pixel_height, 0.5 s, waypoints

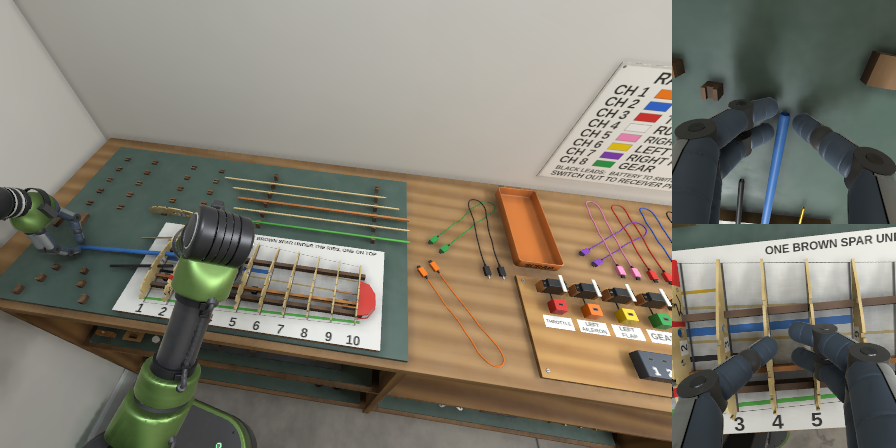R -205 548 333, 5 93 37, 99 0 -14, 9, tips 0 -14 146, 12 12 147, -12 13 147. L -599 615 407, 9 100 -1, 7 1 100, 12, tips 0 16 146, 12 -13 147, -12 -15 147. Base. Camera 650, 3 79 62, 100 -4 0

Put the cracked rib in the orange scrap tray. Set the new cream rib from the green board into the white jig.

R224257102500500500501t500500500i500500500m500500500 L065226089500500500501t500500500i500499500m500501500 B500500500
